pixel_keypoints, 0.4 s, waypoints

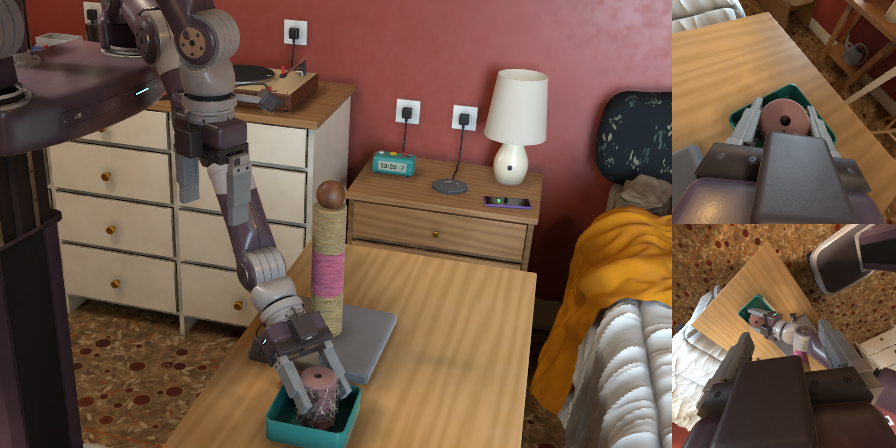R -167 -28 1085, -3 91 41, -73 -30 61, 94. L -19 253 1178, 44 81 -38, -82 20 -53, 59. Base. Camera 776, 4 -91 -41

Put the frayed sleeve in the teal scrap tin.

R374341500 L452652501459772497513741505 B500500500
